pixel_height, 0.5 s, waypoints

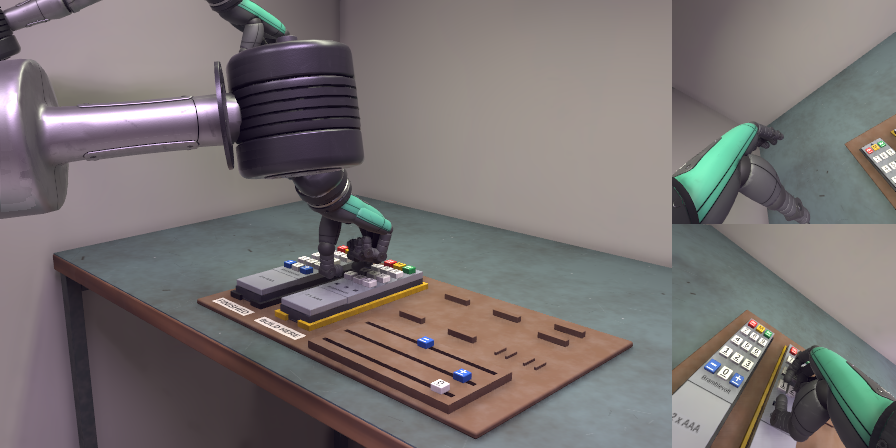R 13 339 972, -6 100 6, 74 0 67, 9, tips 18 29 106, 18 64 108, 7 44 69, -10 40 60, -22 41 54. L -108 98 1190, 0 100 0, -71 0 -70, 96, tips 15 12 123, 21 -106 124, 4 -106 125, -13 -107 122, -28 -104 102. Base. Camera 378, 0 26 96, 100 1 0

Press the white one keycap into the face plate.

R345295014494500494499t500501500i500501500m500500505r500500505l500499503 L266084280 B500500500
